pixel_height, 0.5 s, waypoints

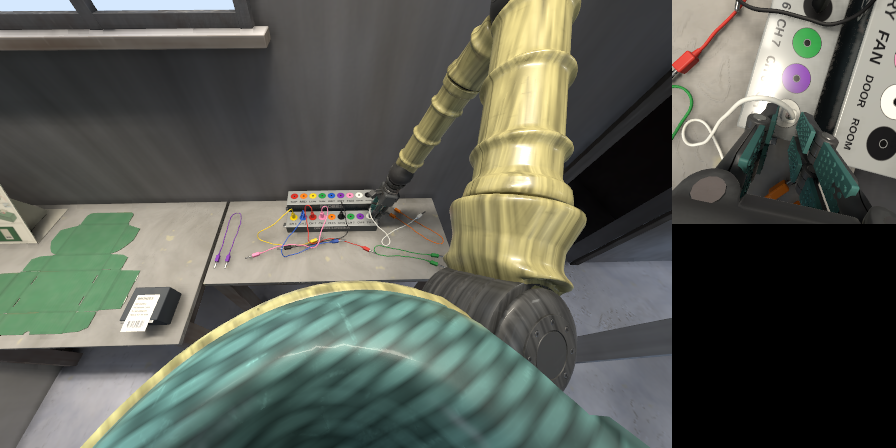R 171 764 609, -26 96 0, -3 -1 100, 23. Base. Head -30 54. Camera 835, 0 81 58, 100 0 0

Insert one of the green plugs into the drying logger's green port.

R374210078500500500505 B500500500 E501499
